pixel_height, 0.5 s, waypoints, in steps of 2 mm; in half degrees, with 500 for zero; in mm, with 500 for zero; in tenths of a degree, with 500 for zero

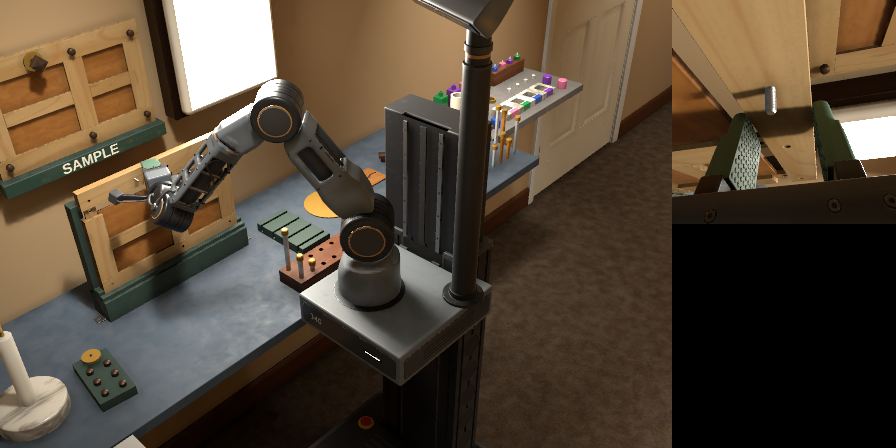R -466 820 1458, -42 0 91, 0 -100 0, 45. Base. Camera 1964, -3 56 83, 100 5 0

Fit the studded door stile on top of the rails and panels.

R152177568500500500490 B500500500
